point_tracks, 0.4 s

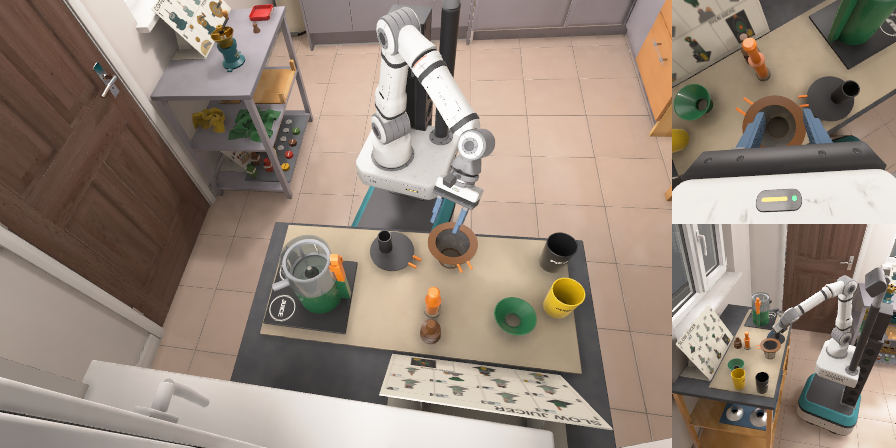R 292 -2 1099, -21 85 48, -79 -43 43, 54. Camera 1153, -16 -53 -83
0: (460.2, 181.8, 1.041)
1: (457.1, 228.3, 1.083)
2: (432.0, 216.3, 1.115)

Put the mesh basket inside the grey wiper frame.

0: (473.9, 190.8, 1.075)
1: (469.9, 235.6, 1.117)
2: (445.5, 223.4, 1.150)
